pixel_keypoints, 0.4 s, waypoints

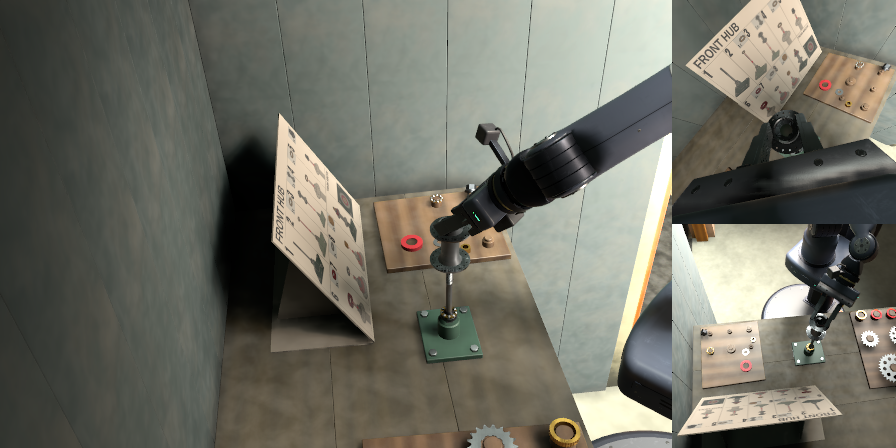R 177 -7 1065, -47 30 83, 65 -52 56, 37. Camera 1727, -9 -78 -62

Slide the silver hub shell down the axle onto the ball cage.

R663501536603548535622523531
